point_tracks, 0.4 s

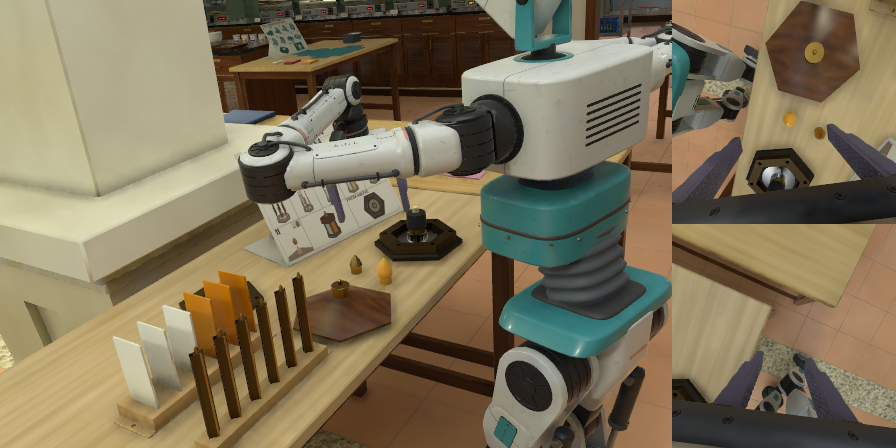R 514 -172 1653, 12 92 38, 94 2 -34, 62. L 78 -29 1354, 26 87 42, -95 16 26, 128. Base. Camera 1502, -11 -92 -38
0: (536.5, 109.3, 1.607)
1: (519.7, 155.8, 1.667)
2: (553.2, 155.4, 1.639)
10: (358.3, 156.7, 1.303)
11: (338.4, 214.9, 1.372)
12: (407.0, 203.3, 1.335)
base: (0.000, 0.000, 0.000)

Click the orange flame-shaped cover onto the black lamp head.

0: (536.5, 108.9, 1.607)
1: (519.7, 155.4, 1.666)
2: (553.1, 155.0, 1.639)
10: (367.1, 154.0, 1.312)
11: (341.2, 208.9, 1.384)
12: (409.0, 207.9, 1.333)
